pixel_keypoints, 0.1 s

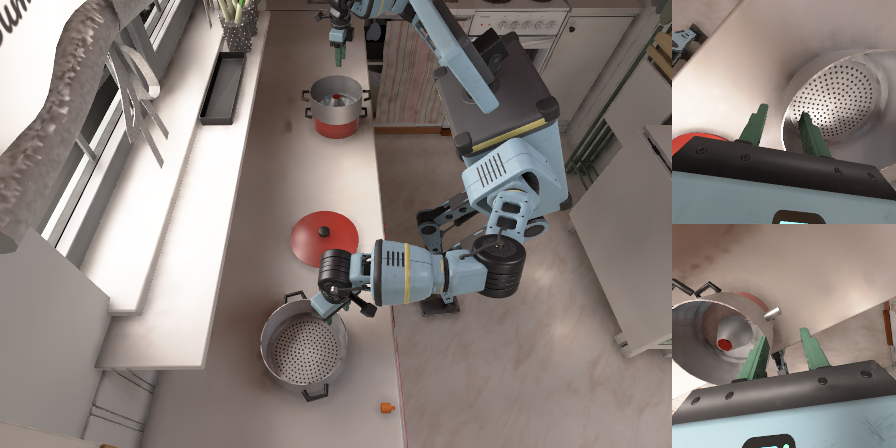R 16 -598 1390, 1 59 81, 27 -78 57, 44. L 1 216 932, 0 58 81, -76 53 -38, 44. Base. Camera 971, 0 -58 -81

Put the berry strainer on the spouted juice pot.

R504203500 L499603519 B500500500
